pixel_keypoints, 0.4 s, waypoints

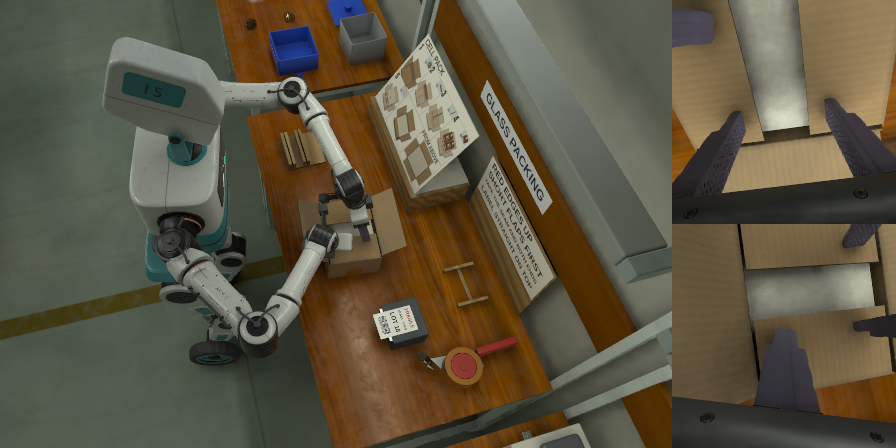R 0 62 1657, 14 10 99, 99 4 -14, 0. L 84 3 1695, 18 43 88, -17 -87 46, 82. Base. Camera 2454, 5 -47 -88

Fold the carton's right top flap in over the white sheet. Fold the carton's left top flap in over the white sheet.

R493525488496527489502528489 L520475501523482500529521502 B500500500
